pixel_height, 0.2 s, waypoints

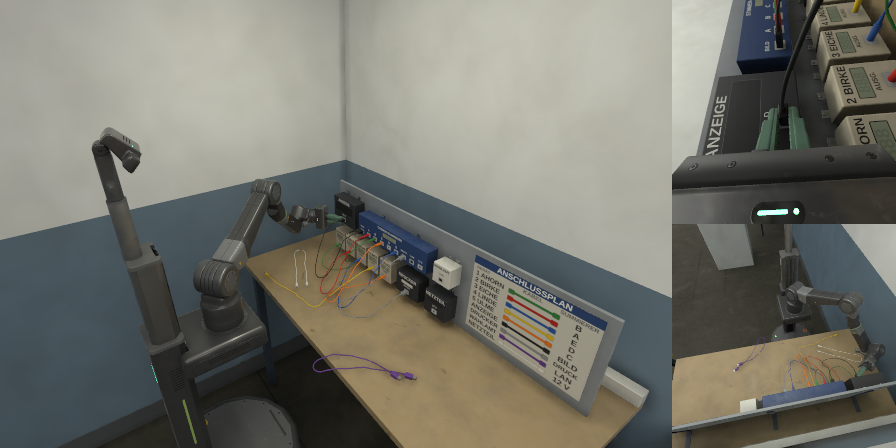R -4 846 1711, 93 0 -36, 0 100 0, 11. Base. Camera 1053, -1 45 89, 100 3 0

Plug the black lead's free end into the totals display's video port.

R340219207500498500513 B500500500
